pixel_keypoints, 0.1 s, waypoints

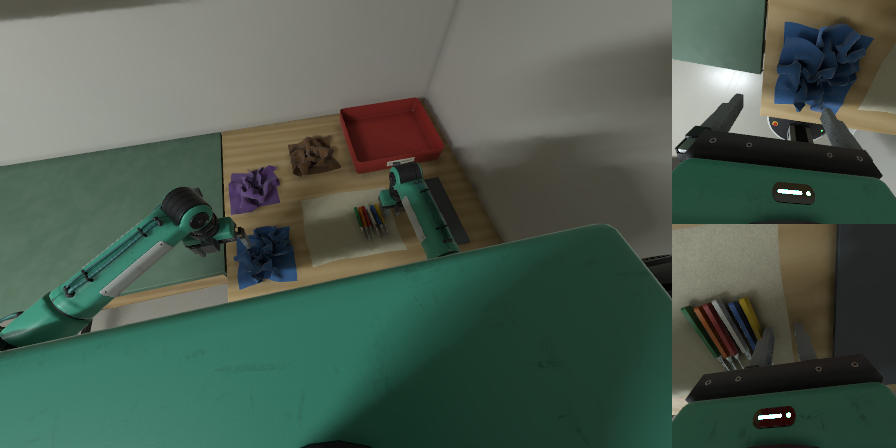R 197 -41 933, 0 46 89, 98 -19 10, 29. L -303 66 723, -1 46 89, 98 -19 10, 110. Base. Head -12 62. Camera 832, 0 -46 -89

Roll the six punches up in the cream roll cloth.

R562454504548483504561479504 L369505499413528499365541500 B500500500
